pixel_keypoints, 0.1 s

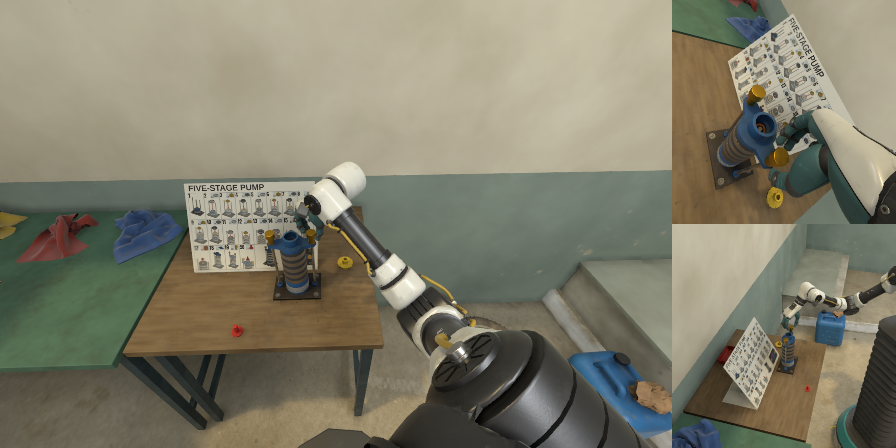R -67 22 760, 0 76 65, -72 -45 52, 33, tips 15 23 124, 24 70 125, 7 71 125, -10 41 62, -21 40 57. Base. Head -42 41. Camera 756, 0 -76 -65

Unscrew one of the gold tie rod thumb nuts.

R471456501476518497472503503t500500500i500501500m500501500r500499504l500500501 B500500500
